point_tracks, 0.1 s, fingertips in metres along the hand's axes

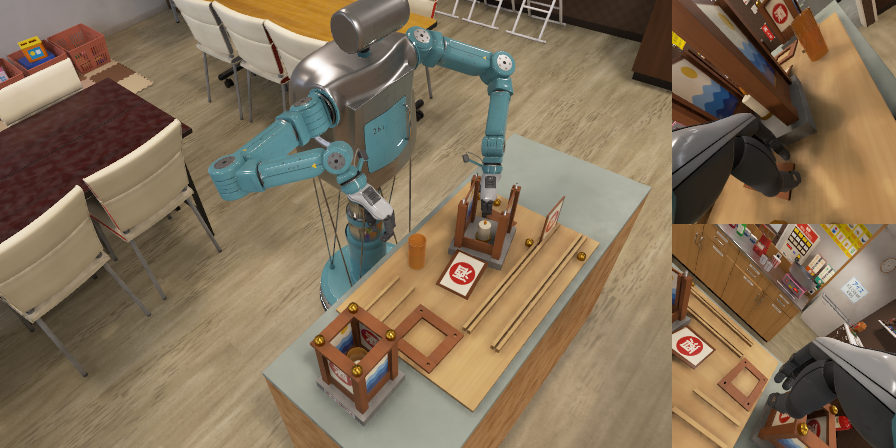R 110 17 1273, 10 68 72, 72 45 -52, 16, tips 15 31 124, 21 63 126, 4 62 125. L 502 -43 1727, 9 70 71, 14 -72 68, 10, tips 15 -29 124, 15 -65 125, 6 -44 74. Base. Camera 2101, -10 -68 -73
0: (377.0, 195.1, 1.186)
1: (373.2, 226.4, 1.283)
2: (384.3, 233.1, 1.263)
3 thumb: (0.015, 0.031, 0.124)
4 index: (0.021, 0.063, 0.126)
5 middle: (0.004, 0.062, 0.125)
10: (487.1, 183.9, 1.642)
11: (482.4, 207.3, 1.738)
12: (483.0, 213.6, 1.717)
13 thumb: (0.015, -0.029, 0.124)
14 index: (0.015, -0.065, 0.125)
15 middle: (0.006, -0.044, 0.074)
base: (0.000, 0.000, 0.000)

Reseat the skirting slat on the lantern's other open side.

0: (377.0, 195.0, 1.187)
1: (373.2, 226.4, 1.283)
2: (384.3, 233.0, 1.264)
5 middle: (0.004, 0.063, 0.125)
10: (486.8, 184.3, 1.644)
11: (482.1, 207.6, 1.740)
12: (482.7, 213.9, 1.719)
